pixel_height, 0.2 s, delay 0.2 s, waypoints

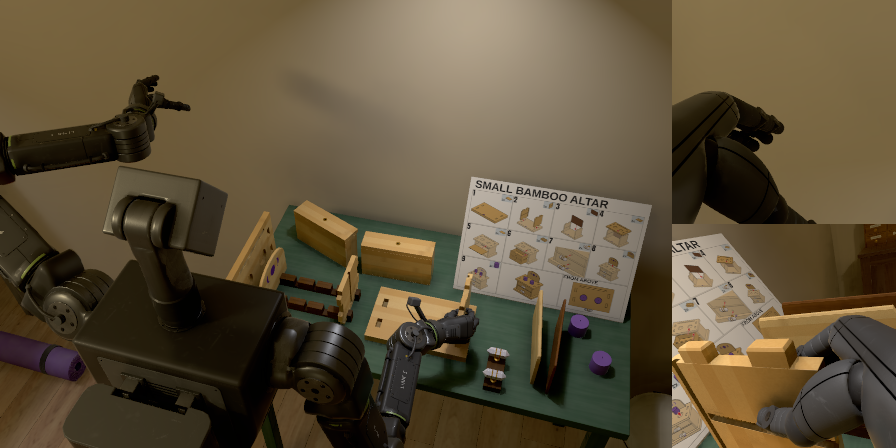R 226 1222 919, 28 52 80, 96 -14 -25, 8, tips 13 27 105, 17 47 105, 3 47 106, -11 44 103, -23 43 91. L -381 722 1122, 51 43 74, 71 28 -65, 81, tips 13 10 103, 18 -89 104, 3 -89 105, -11 -90 102, -24 -88 86. Base. Camera 1342, -4 70 71, 100 6 0

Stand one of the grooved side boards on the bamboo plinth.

R462313115500500499492t501513496i499491497m500498499r501499500l500500501 L169093620500500500500 B500501500
